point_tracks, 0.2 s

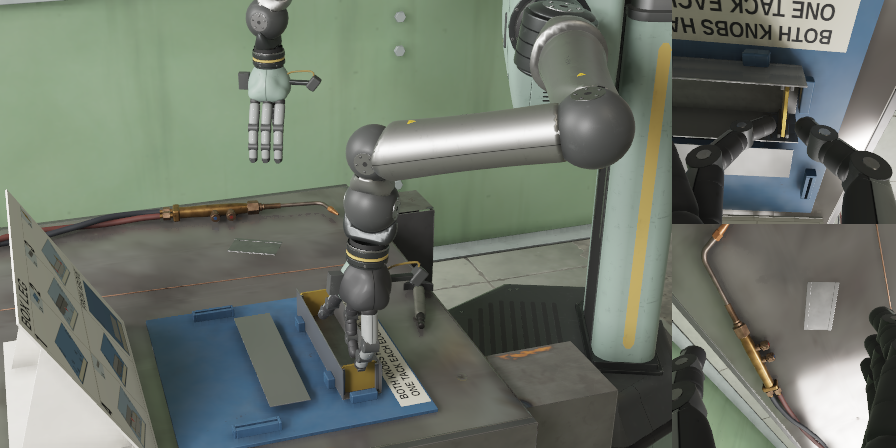R -120 -158 1942, 1 91 42, -11 42 -90, 126, tips 0 -75 145, 23 74 147, 0 74 147, -23 74 147. L 31 186 1487, -8 92 39, 28 40 -87, 15, tips 0 18 145, 23 -100 131, 0 -14 146, -23 -103 129. Base. Camera 1330, -1 -91 -42
0: (268.7, 77.8, 1.891)
1: (277.3, 126.1, 2.008)
2: (264.7, 153.2, 1.876)
3: (0.000, -0.075, 0.145)
4: (0.023, 0.074, 0.147)
5: (0.000, 0.074, 0.147)
6: (-0.023, 0.074, 0.147)
10: (363.8, 277.2, 1.440)
11: (360.2, 357.7, 1.472)
12: (352.9, 345.5, 1.502)
13: (0.000, 0.018, 0.145)
14: (0.023, -0.100, 0.131)
15: (0.000, -0.014, 0.146)
16: (-0.023, -0.103, 0.129)
base: (0.000, 0.000, 0.000)

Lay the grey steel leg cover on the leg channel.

0: (268.7, 77.9, 1.891)
1: (277.3, 126.1, 2.008)
2: (264.7, 153.2, 1.876)
10: (363.0, 271.5, 1.437)
11: (359.5, 352.3, 1.469)
12: (352.3, 340.3, 1.499)
13: (0.000, 0.019, 0.145)
14: (0.023, -0.106, 0.125)
16: (-0.023, -0.105, 0.127)
